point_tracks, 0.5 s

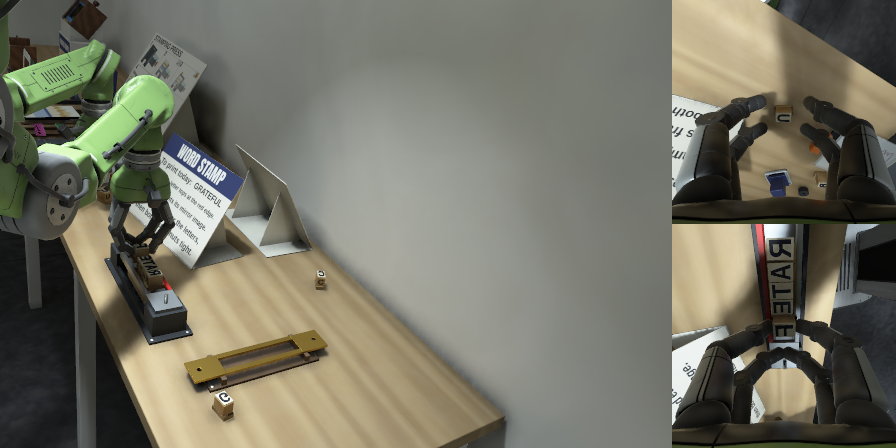R -349 34 999, -18 89 43, -82 10 -56, 19, tips 18 -17 146, 18 18 146, -18 5 146, -18 -6 145. L -527 -99 1248, -18 89 43, -84 -36 40, 40, tips 18 28 146, 18 -27 146, -18 -28 147, -18 28 147. Base. Camera 600, 18 -89 -43
0: (140.0, 179.7, 0.948)
1: (148.6, 240.8, 1.010)
2: (126.3, 243.4, 0.989)
3: (0.018, -0.017, 0.146)
4: (0.018, 0.018, 0.146)
5: (-0.018, 0.005, 0.146)
6: (-0.018, -0.006, 0.145)
10: (96.2, 125.8, 1.197)
11: (87.1, 173.6, 1.259)
12: (105.4, 182.5, 1.236)
13: (0.018, 0.028, 0.146)
14: (0.018, -0.027, 0.146)
15: (-0.018, -0.028, 0.147)
16: (-0.018, 0.028, 0.147)
base: (0.000, 0.000, 0.000)

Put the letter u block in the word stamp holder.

0: (141.3, 186.4, 0.951)
1: (145.9, 247.3, 1.009)
2: (132.0, 249.1, 0.995)
3: (0.018, -0.006, 0.142)
4: (0.018, 0.002, 0.141)
5: (-0.018, -0.009, 0.139)
6: (-0.018, 0.007, 0.139)
10: (96.0, 140.2, 1.209)
11: (88.7, 187.7, 1.270)
12: (103.3, 194.9, 1.251)
13: (0.018, 0.021, 0.146)
14: (0.018, -0.017, 0.145)
15: (-0.018, -0.017, 0.145)
16: (-0.018, 0.017, 0.145)
